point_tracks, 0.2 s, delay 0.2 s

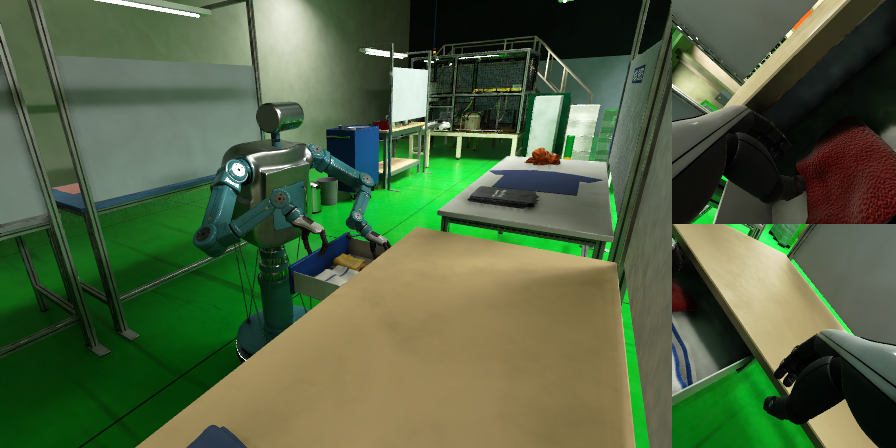R -74 96 1289, 6 94 33, 96 3 -26, 25, tips 15 27 124, 21 67 125, 4 67 125. L 216 160 1650, 26 95 20, -83 11 55, 34, tips 15 -22 124, 21 -71 125, 4 -71 125. Base. Camera 1435, -3 -94 -34
0: (311.5, 217.9, 1.249)
1: (308.3, 249.5, 1.295)
2: (320.4, 250.1, 1.283)
3: (0.015, 0.027, 0.124)
4: (0.021, 0.067, 0.125)
5: (0.004, 0.067, 0.125)
10: (376.2, 233.4, 1.626)
11: (377.1, 258.5, 1.665)
12: (387.6, 257.8, 1.635)
13: (0.015, -0.022, 0.124)
14: (0.021, -0.071, 0.125)
15: (0.004, -0.071, 0.125)
base: (0.000, 0.000, 0.000)

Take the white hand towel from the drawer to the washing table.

0: (311.5, 217.9, 1.249)
1: (308.2, 249.5, 1.295)
2: (320.3, 250.1, 1.283)
10: (372.9, 218.0, 1.609)
11: (372.9, 243.4, 1.651)
12: (383.5, 243.1, 1.620)
